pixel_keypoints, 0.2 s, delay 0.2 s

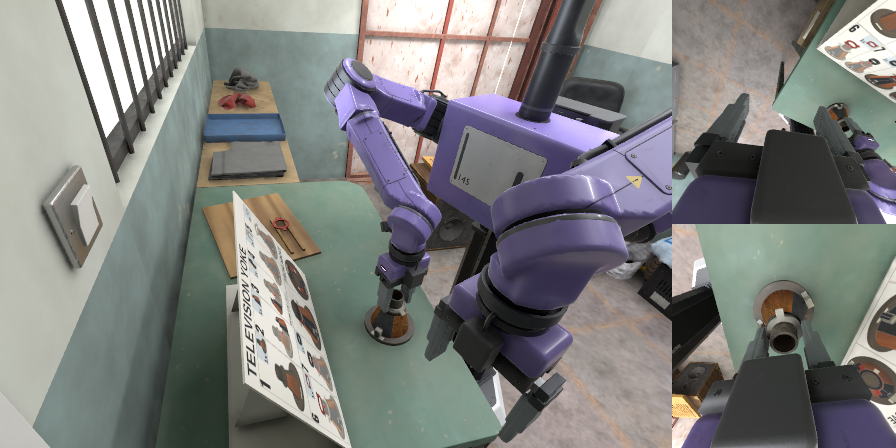R 125 160 751, -7 81 58, -88 23 -42, 49. L 149 175 388, -7 81 58, -54 -52 66, 94. Base. Camera 638, 7 -81 -58

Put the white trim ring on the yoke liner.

R567548500573602504541621496 L672627500 B500500500
